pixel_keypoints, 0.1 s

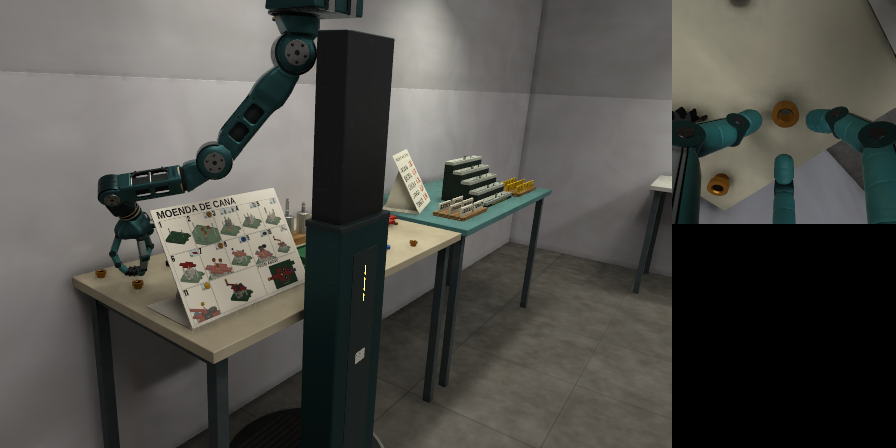R -554 121 1393, -4 96 27, -30 24 -92, 44, tips 0 -30 152, 26 15 152, -26 15 152. Base. Camera 576, 4 -96 -27

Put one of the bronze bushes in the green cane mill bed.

R298508502309565502293576502t500500500i500500501m500500501 B500500500
